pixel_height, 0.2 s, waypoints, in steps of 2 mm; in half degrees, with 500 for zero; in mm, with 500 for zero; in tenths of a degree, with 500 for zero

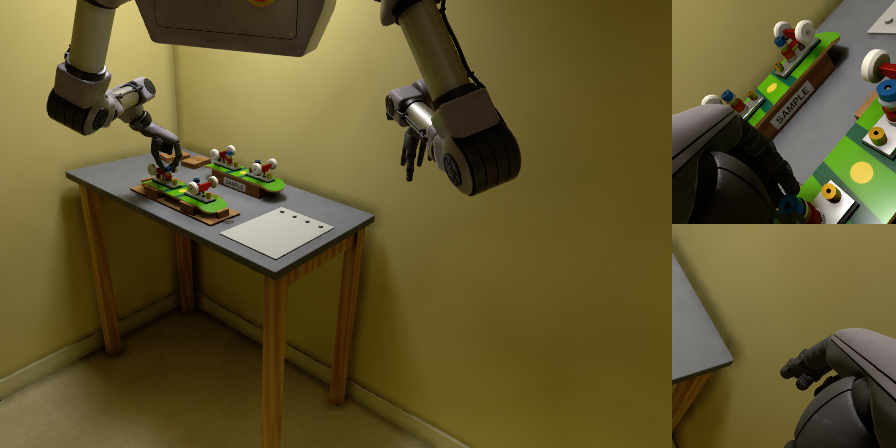R 209 342 1077, 0 100 0, 10 0 100, 96, tips 15 -12 123, 26 105 124, 5 106 125, -16 106 122, -40 102 103. L -468 470 1313, 0 100 0, -79 0 -61, 12, tips 15 -33 124, 22 -60 125, 5 -60 125, -12 -43 56, -28 -40 51. Base. Camera 1348, 4 43 90, 100 -8 0

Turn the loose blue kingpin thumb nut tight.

R408168503t500500500i500500500 L167165439500455500501t500500500i500499500m500499500r500501501l500501501 B500500501
